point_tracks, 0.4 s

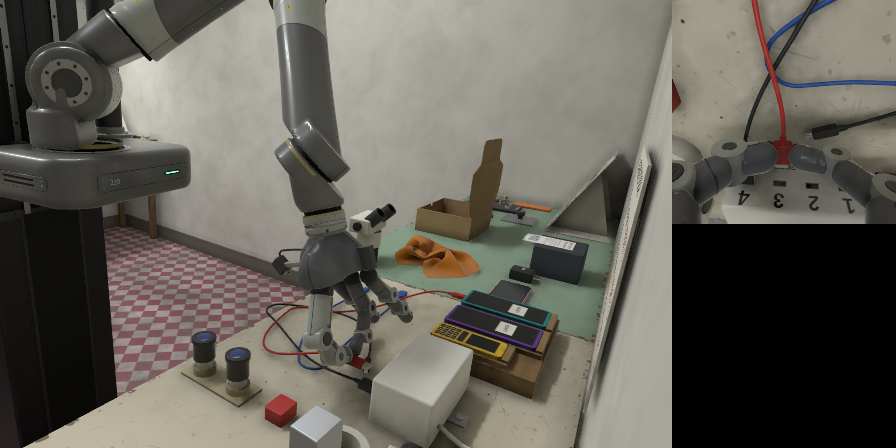R 21 184 622, 19 98 7, 54 -16 82, 9, tips 0 -18 159, 30 126 156, 0 14 161, -30 126 155. Camera 1146, 7 -96 -28
0: (333.9, 270.9, 0.614)
1: (344.8, 358.1, 0.610)
2: (355.3, 349.8, 0.634)
3: (0.000, -0.018, 0.159)
4: (0.030, 0.126, 0.156)
5: (0.000, 0.014, 0.161)
6: (-0.030, 0.126, 0.155)

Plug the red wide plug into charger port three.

0: (338.6, 274.3, 0.610)
1: (352.0, 360.6, 0.610)
2: (359.2, 354.6, 0.626)
3: (0.000, 0.000, 0.148)
4: (0.030, 0.125, 0.157)
5: (0.000, -0.013, 0.143)
